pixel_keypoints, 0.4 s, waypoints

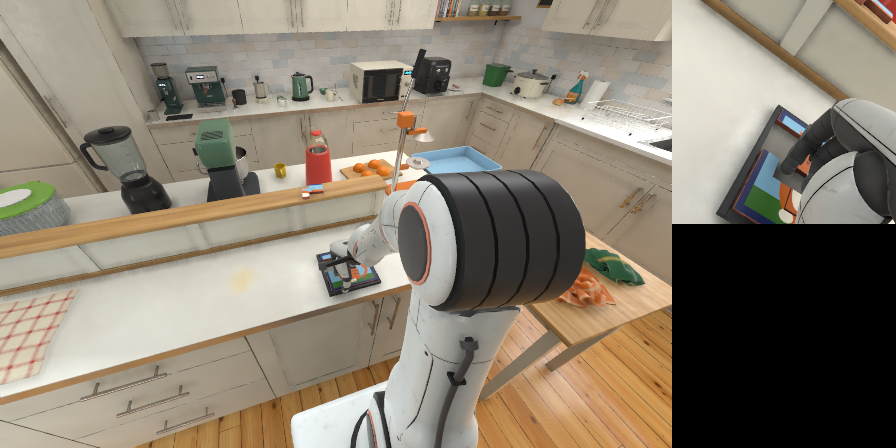R 16 182 858, -1 80 60, -29 -58 76, 43, tips 22 22 176, 22 111 178, 9 62 105, -14 57 94, -30 56 84. Base. Head -17 41. Camera 742, 0 -75 -66

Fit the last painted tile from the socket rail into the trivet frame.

R498468450501525451495504463t500494500i500506500m500500500r500500500l500500500 B500500500 E499500
